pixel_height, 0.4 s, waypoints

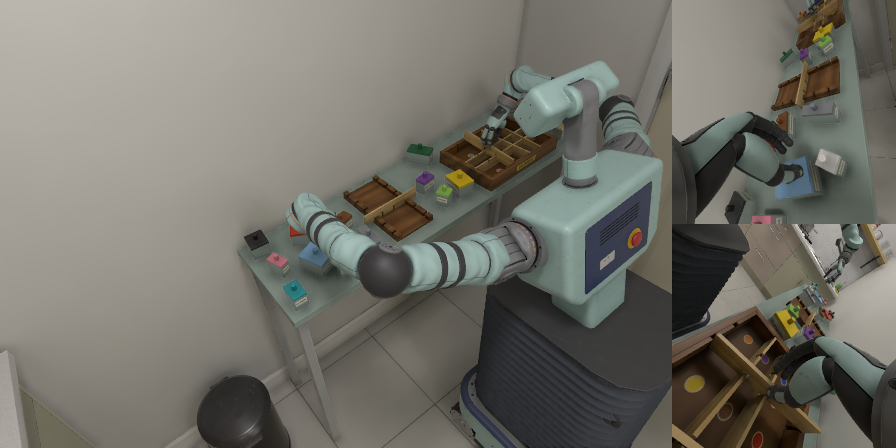R 401 888 1283, -6 99 9, -80 0 -59, 18, tips 12 24 104, 20 55 105, 5 55 105. L -119 834 843, 0 100 0, -19 0 -98, 26, tips 12 -20 105, 20 -59 105, 5 -58 106. Base. Camera 978, -9 68 73, 99 13 0

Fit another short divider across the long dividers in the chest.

R490145069502500502502t500500500i499501500m500500500 L330237144500500499499t500500500i500499500m500501500 B500500500
